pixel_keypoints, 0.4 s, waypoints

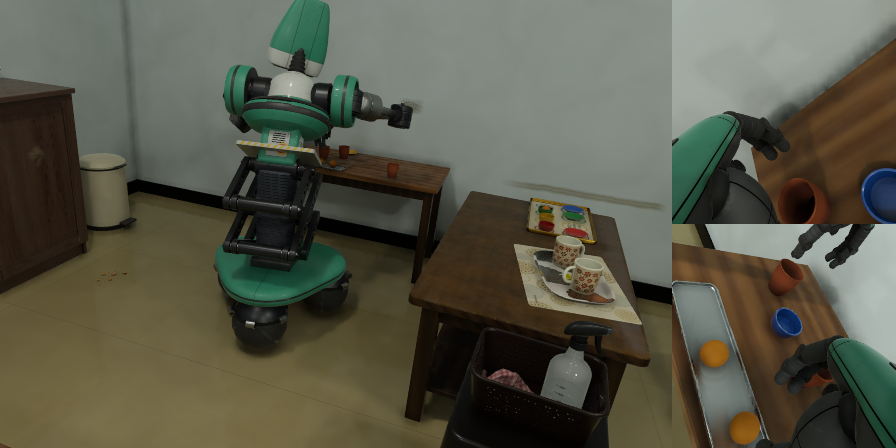R -74 -377 2450, -8 92 38, -34 -38 86, 52, tips 15 14 124, 24 80 125, 6 80 125, -10 40 66, -22 39 60. L -193 -495 2643, -9 92 39, -34 34 -88, 75, tips 15 -2 124, 24 -92 126, 6 -92 125, -10 -41 66, -21 -39 59. Base. Camera 1183, 8 -92 -38

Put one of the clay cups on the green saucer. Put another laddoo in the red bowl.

R485352504485391506481387501t500504500i500498500m500498500r500500499l500500500 L459332509454368512460364506t501494500i500501500m500502500r500499499l500500499 B500500500
